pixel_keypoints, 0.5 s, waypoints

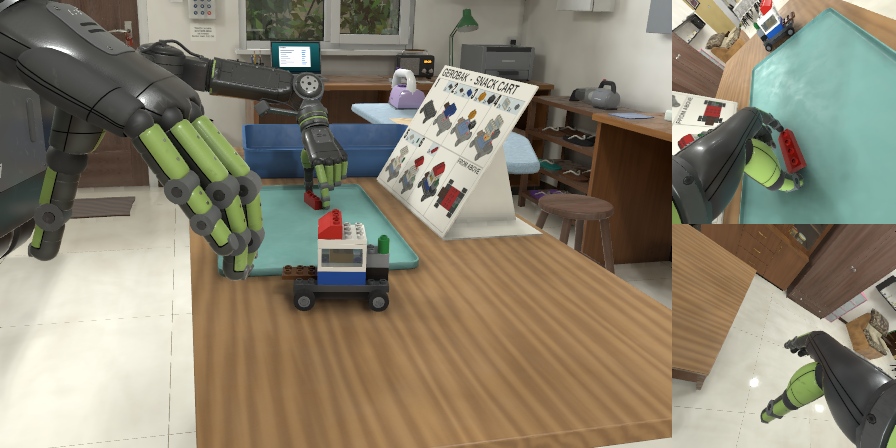R -113 12 389, -1 95 31, 100 3 -4, 96, tips 15 -12 123, 21 106 124, 4 106 125, -13 107 122, -28 104 102. L -37 -54 1325, -1 95 31, -38 -29 88, 51, tips 15 -1 124, 15 -92 126, 6 -43 74, -10 -40 66, -21 -39 60. Base. Camera 1180, 2 -95 -31

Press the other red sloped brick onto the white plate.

R291212499212524500405532500t500500500 L481370500475453497486464503t500493501i500506500m500500500r500500500l500500500 B500500500
